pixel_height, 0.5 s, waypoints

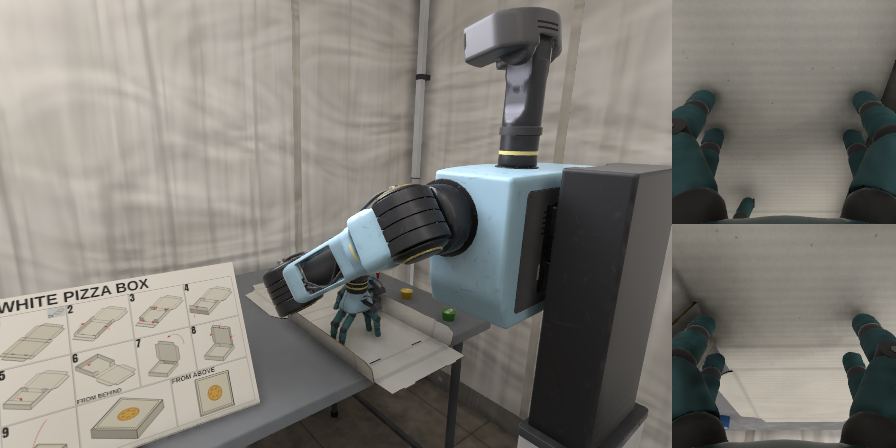R 66 518 1121, -18 95 25, -81 0 -59, 108, tips 18 -62 131, 19 62 131, -19 61 131, -19 -62 131. L 57 533 954, 0 100 0, -81 0 -58, 109, tips 19 62 131, 19 -63 131, -19 -63 131, -19 62 131. Base. Camera 548, 0 23 97, 100 -1 0

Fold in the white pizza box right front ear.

R340296043499501500501t500499500i500500500m500500500r500501500 L355336011500500499485t500497501i500501500m500502500r500497501 B500499500
